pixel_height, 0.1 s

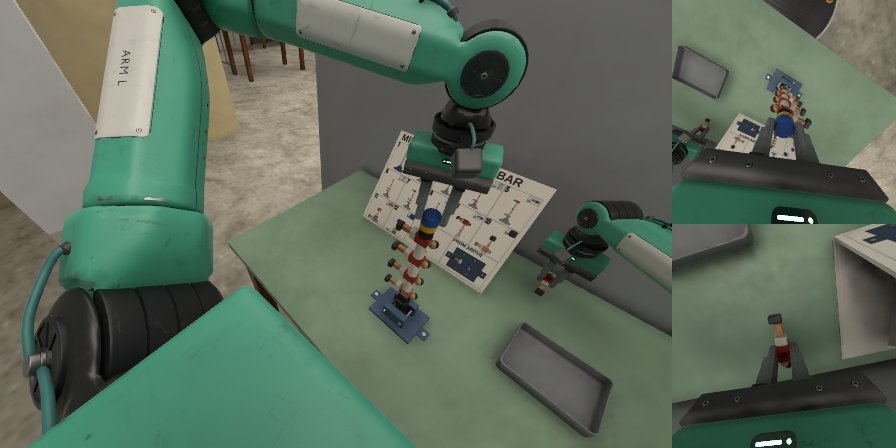R 534 554 374, 0 100 0, -62 0 78, 18. L 154 275 310, 0 100 0, -89 0 46, 28. Base. Camera 607, 0 69 72, 100 0 0

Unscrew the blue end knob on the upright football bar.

R557280063500500500496 L430215330499447500492 B500500500
